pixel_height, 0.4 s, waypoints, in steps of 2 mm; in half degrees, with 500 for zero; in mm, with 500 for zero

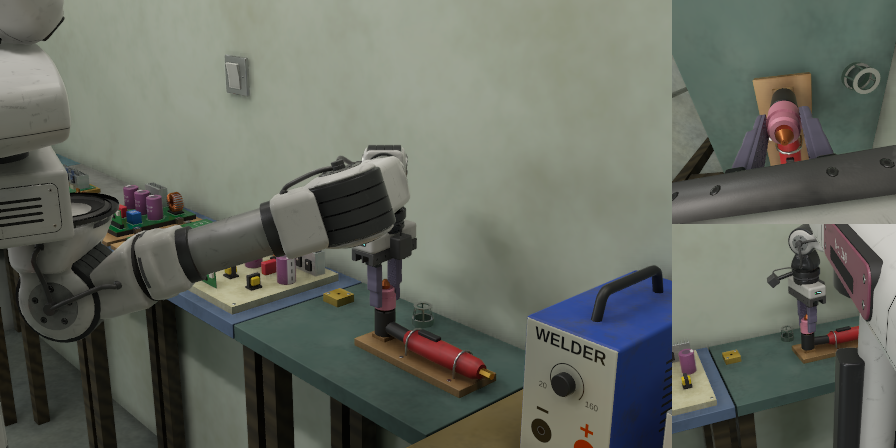R 72 558 1337, 0 100 0, 69 0 72, 35. Camera 1467, 0 31 95, 100 2 0

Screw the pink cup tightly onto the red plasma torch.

R384296454500602500497
